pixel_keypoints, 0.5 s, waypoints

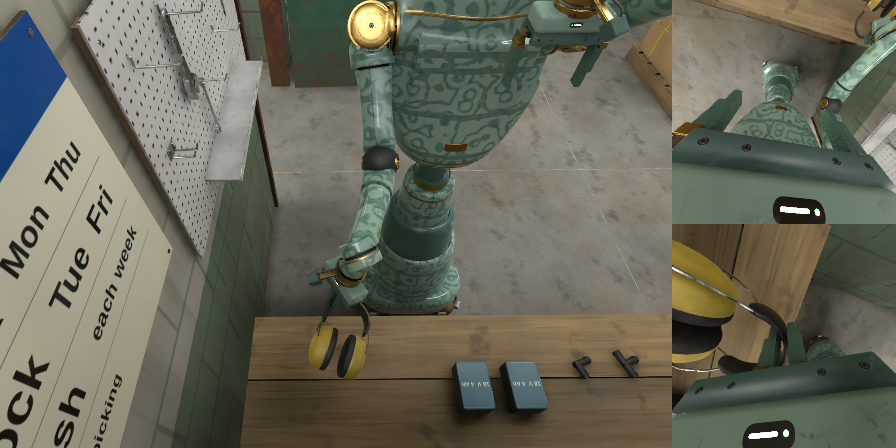R -8 193 1001, -28 64 71, -54 -72 44, 11. L 355 -251 706, 1 58 81, -100 1 0, 110. Camera 1060, -1 -59 -81

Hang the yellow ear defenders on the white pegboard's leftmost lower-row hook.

R493542434465583434459574419 L736176500
